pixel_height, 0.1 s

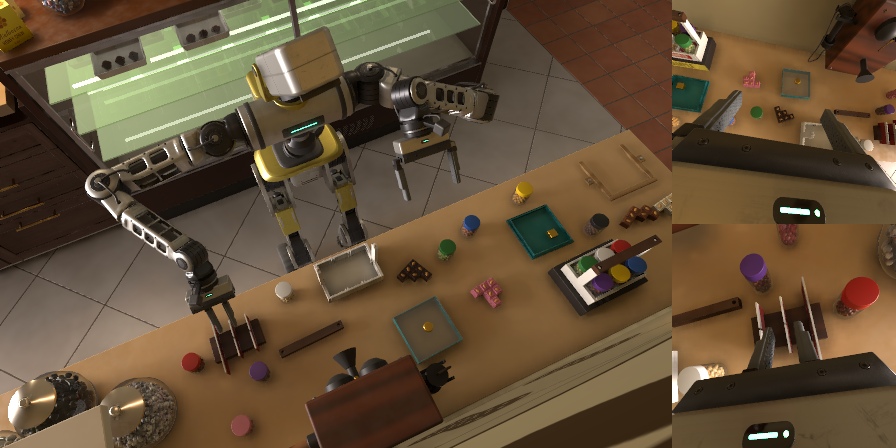R -356 1074 275, 26 75 -61, -92 0 -39, 28. L 161 818 513, 25 70 -67, -94 0 -34, 110. Base. Camera 1165, -6 89 46, 100 7 0

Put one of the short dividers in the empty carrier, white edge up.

R225324086500500500500 L431185347
